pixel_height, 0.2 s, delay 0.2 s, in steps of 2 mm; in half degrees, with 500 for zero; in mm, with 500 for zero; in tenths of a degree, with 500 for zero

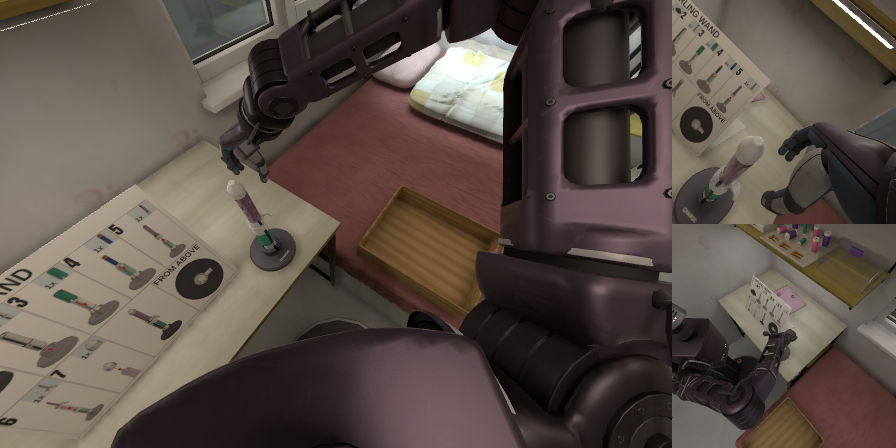R -164 323 299, -2 100 -6, -90 1 43, 46, tips 12 10 104, 20 69 105, 6 69 105, -8 33 56, -18 33 51. Base. Camera 1360, 0 87 50, 100 0 0

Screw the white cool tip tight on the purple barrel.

R247174519500500500487t501513499i500494500m500494499r500501498l500500498 B500500500
